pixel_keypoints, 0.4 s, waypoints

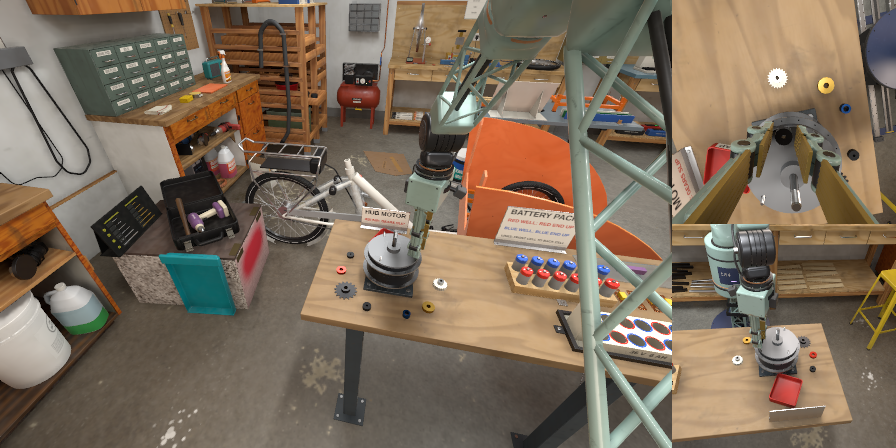R 238 64 887, 0 80 60, -54 51 -67, 35. Base. Camera 732, 0 -80 -60

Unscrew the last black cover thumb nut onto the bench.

R587481501581528488578534515 B500499500
